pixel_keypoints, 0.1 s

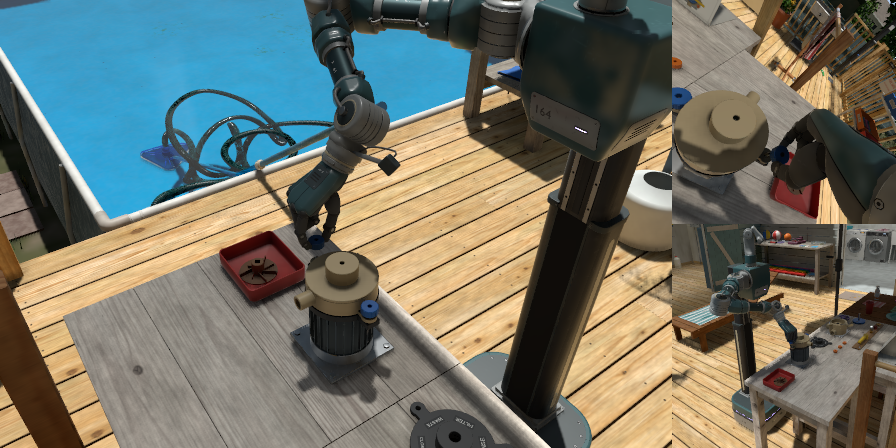R -35 27 1049, 0 79 62, -83 35 -44, 10, tips 15 29 124, 16 64 125, 7 44 64, -10 41 57, -22 40 52. Base. Camera 856, 0 -79 -62

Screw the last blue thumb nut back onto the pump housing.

R477441497483521495473527499t501518495i503481493m500501499r499501499l500500500 B500500500
